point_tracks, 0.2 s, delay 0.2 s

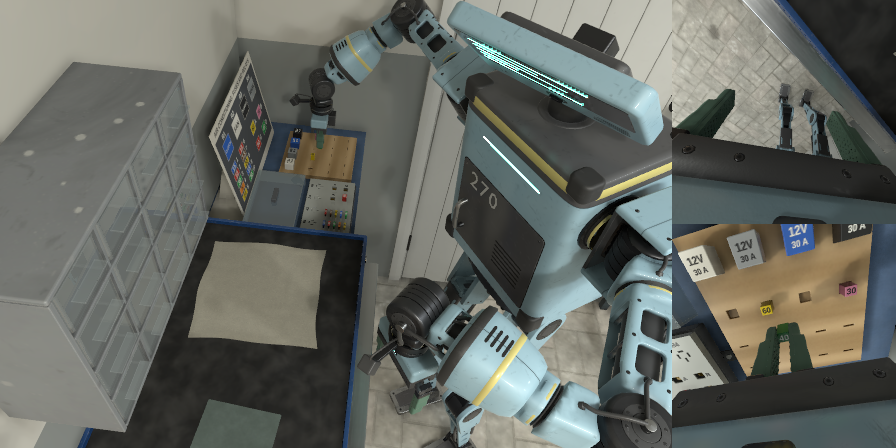R -49 -258 1666, -4 68 73, 11 -72 68, 13. L 109 265 920, -5 68 73, -41 -68 61, 110. Base. Camera 1098, 5 -68 -73
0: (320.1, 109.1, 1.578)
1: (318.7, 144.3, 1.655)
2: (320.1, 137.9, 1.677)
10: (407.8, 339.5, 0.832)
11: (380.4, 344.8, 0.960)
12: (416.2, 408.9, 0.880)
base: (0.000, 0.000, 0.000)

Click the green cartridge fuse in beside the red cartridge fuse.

0: (334.1, 127.3, 1.515)
1: (332.3, 161.7, 1.596)
2: (333.1, 157.4, 1.609)
10: (407.7, 339.5, 0.832)
11: (380.4, 344.8, 0.960)
12: (416.2, 408.9, 0.880)
